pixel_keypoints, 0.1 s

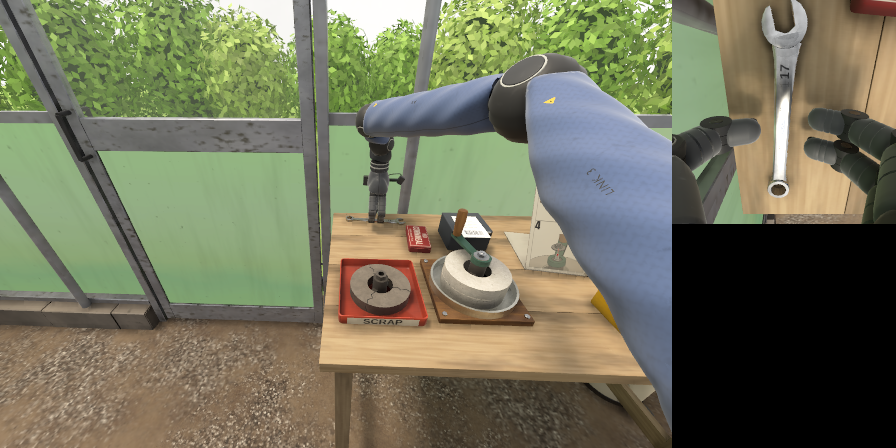R 141 -28 984, 1 84 54, -11 54 -84, 41, tips 0 -33 160, 15 31 160, -15 30 160. Base. Head 7 32. Camera 1332, 0 -84 -54

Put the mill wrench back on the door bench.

R543431468539468482539486476t500498500i500503500m500503500 B500500500
